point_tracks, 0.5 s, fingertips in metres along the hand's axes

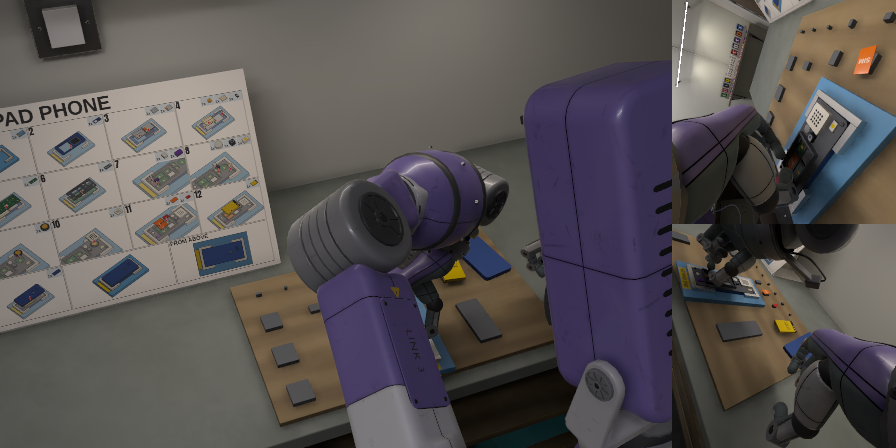R 319 87 1030, 0 78 63, -82 -36 44, 26, tips 16 18 106, 16 76 107, 6 43 74, -10 41 66. L 91 162 958, 9 99 13, 98 -11 16, 6, tips 18 -30 107, 18 -59 107, 6 -43 68, -10 -41 61. Base. Camera 761, 0 -78 -63
0: (576.9, 218.7, 0.954)
1: (574.7, 290.9, 1.020)
2: (543.6, 278.0, 1.040)
3 thumb: (0.016, 0.018, 0.106)
4 index: (0.016, 0.076, 0.107)
5 middle: (0.006, 0.043, 0.074)
6 ring: (-0.010, 0.041, 0.066)
10: (396.3, 256.4, 0.943)
11: (412.8, 344.0, 0.960)
12: (394.0, 346.6, 0.956)
13 thumb: (0.018, -0.030, 0.107)
14 index: (0.018, -0.059, 0.107)
15 middle: (0.006, -0.043, 0.068)
16 ring: (-0.010, -0.041, 0.061)
base: (0.000, 0.000, 0.000)

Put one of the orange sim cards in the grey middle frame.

0: (576.8, 218.7, 0.954)
1: (574.5, 290.8, 1.020)
2: (543.6, 278.0, 1.040)
3 thumb: (0.016, 0.019, 0.106)
4 index: (0.016, 0.075, 0.107)
6 ring: (-0.010, 0.040, 0.067)
10: (396.1, 252.6, 0.939)
11: (413.9, 340.5, 0.957)
12: (392.8, 343.5, 0.952)
13 thumb: (0.018, -0.029, 0.107)
14 index: (0.018, -0.065, 0.109)
15 middle: (0.006, -0.043, 0.069)
